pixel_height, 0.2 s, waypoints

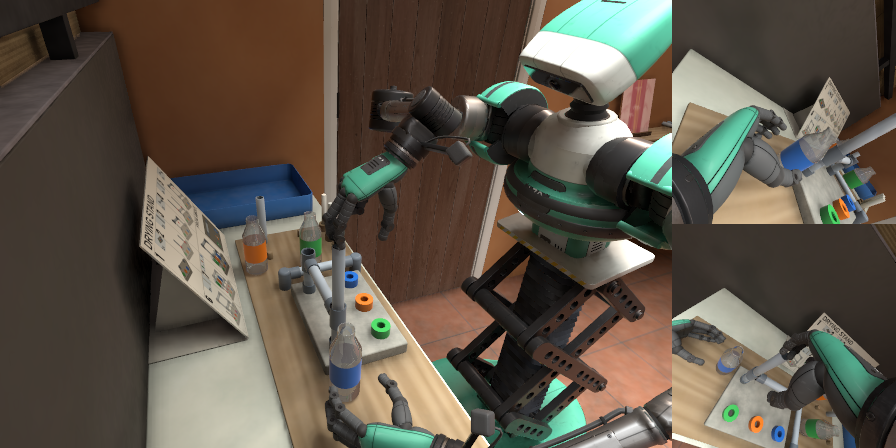R 46 358 567, -6 100 -1, -94 -6 -34, 62, tips 15 8 124, 24 86 125, 7 85 125, -10 40 66, -21 39 60. L 43 548 423, -35 8 93, 94 0 35, 68, tips 15 -5 124, 21 -88 125, 3 -88 125, -13 -88 122, -27 -91 109. Camera 639, 0 51 86, 100 -1 0

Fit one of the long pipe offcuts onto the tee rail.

R360251251501500498501t500499500i499499500m500500501r500500500l500500500 L359388091499499500501t500500500i500500500m500500500r500500500l500500500
